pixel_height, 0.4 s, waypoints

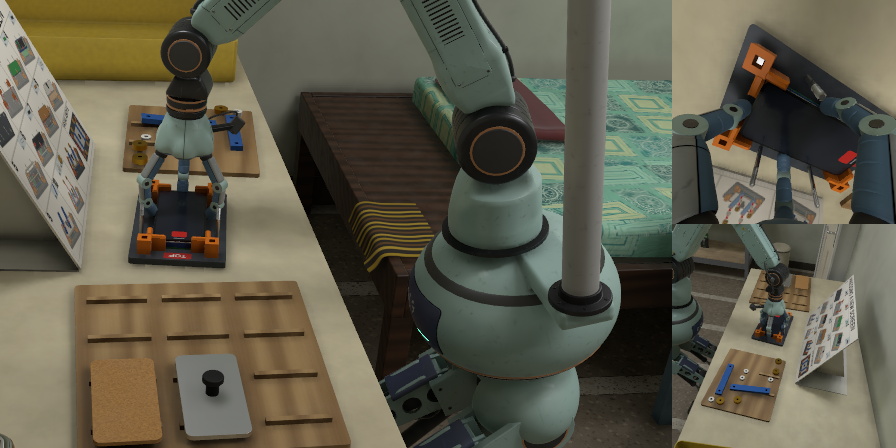R -154 805 1529, -1 100 0, 8 0 -100, 83, tips 0 -47 146, 44 26 146, -43 24 146. Base. Camera 837, 5 47 88, 99 -11 0

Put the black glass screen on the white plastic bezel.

R181200031500501500508t500495500i504502500m496502500
